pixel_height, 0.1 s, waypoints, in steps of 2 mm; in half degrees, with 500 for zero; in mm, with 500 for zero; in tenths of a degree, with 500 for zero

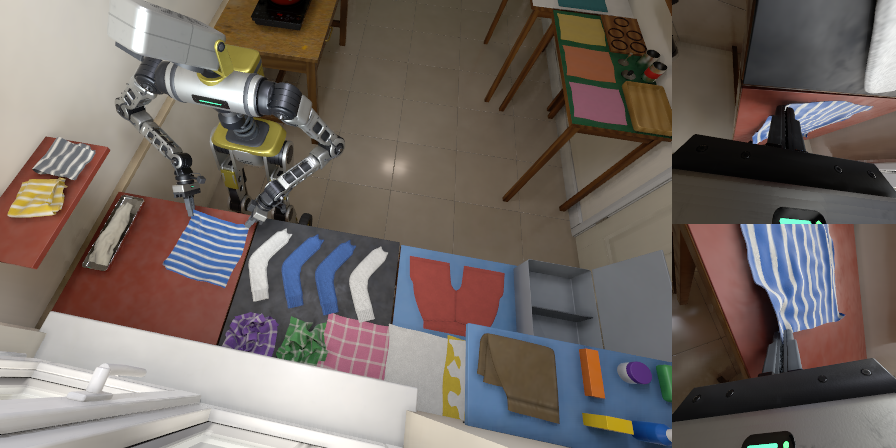R -562 1176 614, 9 64 -76, -17 -75 -64, 2. L -327 1175 567, -60 75 -30, 5 -34 -94, 1. Base. Camera 1980, 2 90 44, 100 -2 0

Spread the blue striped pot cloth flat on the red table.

R190212402500501501510 L248223402500501500510 B500500500
